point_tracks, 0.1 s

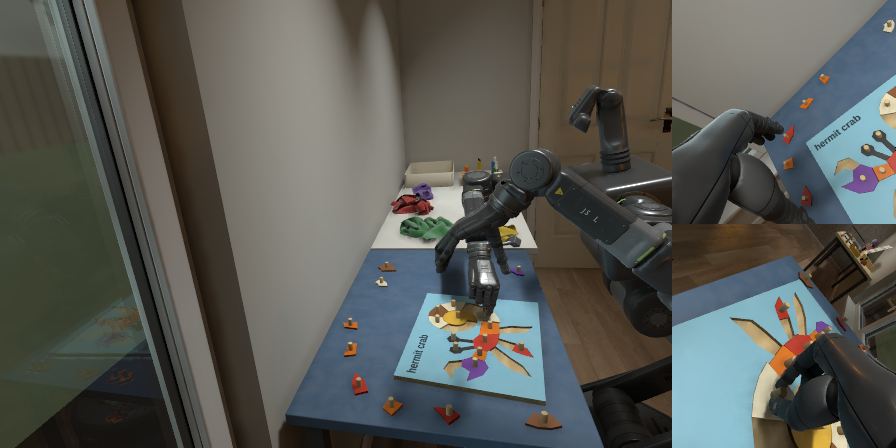R 411 234 1120, 2 97 25, -10 25 -96, 1, tips 15 35 124, 16 58 126, 7 44 65, -10 43 58, -21 41 52. L 272 83 816, 11 95 30, 89 4 -46, 96, tips 15 12 123, 21 -106 124, 4 -106 125, -13 -107 122, -28 -104 102. Base. Camera 639, -11 -95 -30
0: (489.4, 267.4, 1.091)
1: (485.3, 307.4, 1.130)
2: (487.3, 310.8, 1.110)
3: (0.015, 0.035, 0.124)
4: (0.016, 0.058, 0.126)
5: (0.007, 0.044, 0.065)
6: (-0.010, 0.043, 0.058)
7: (-0.021, 0.041, 0.052)
10: (471.9, 206.7, 0.780)
11: (504.1, 267.6, 0.789)
12: (443.0, 262.3, 0.843)
13: (0.015, 0.012, 0.123)
14: (0.021, -0.106, 0.124)
15: (0.004, -0.106, 0.125)
16: (-0.013, -0.107, 0.122)
17: (-0.028, -0.104, 0.102)
base: (0.000, 0.000, 0.000)

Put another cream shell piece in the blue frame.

0: (485.9, 269.2, 1.089)
1: (484.8, 308.7, 1.130)
2: (486.6, 312.2, 1.111)
3: (0.016, 0.043, 0.122)
4: (0.017, 0.050, 0.123)
10: (471.8, 206.8, 0.779)
11: (504.1, 267.6, 0.789)
12: (443.0, 262.3, 0.843)
